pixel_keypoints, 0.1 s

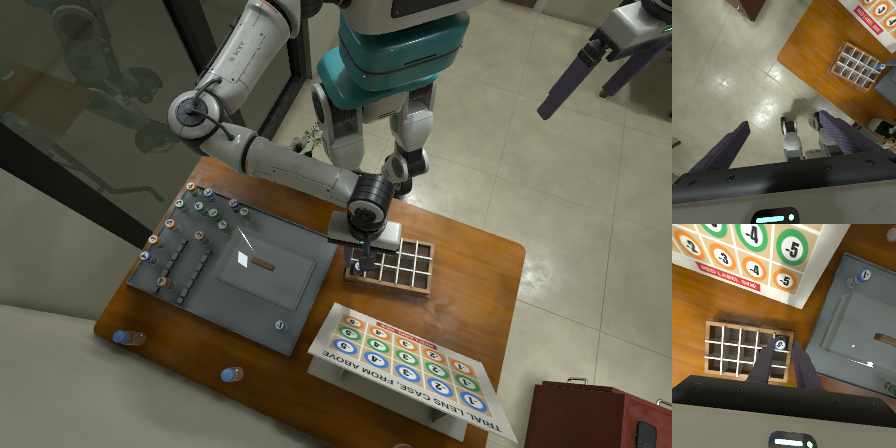R 48 86 767, -3 49 87, -98 -19 7, 32. L 421 -217 598, -1 37 93, -93 35 -15, 128. Base. Camera 852, 1 -37 -93

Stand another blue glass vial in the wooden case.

R511531445520570454496562455 L797221500 B500500500
